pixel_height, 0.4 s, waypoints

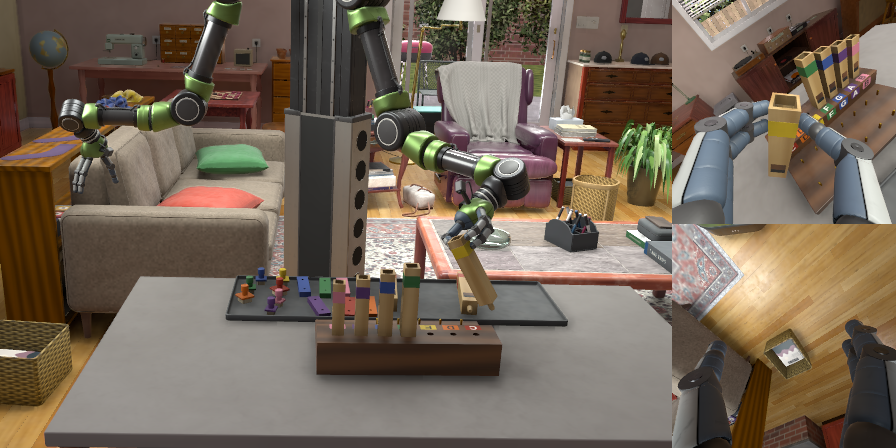R -730 607 2234, 0 100 0, -53 0 -85, 126, tips 0 -75 146, 12 74 147, -12 74 147. L 279 498 1453, -36 28 -89, -74 50 45, 26, tips 0 22 144, 12 -22 146, -12 -22 146. Base. Camera 722, 1 31 95, 100 -3 0

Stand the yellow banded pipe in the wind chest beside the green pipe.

R096183115500500500500 L438245245498445558485t500482493i500515495m500515495 B500500500
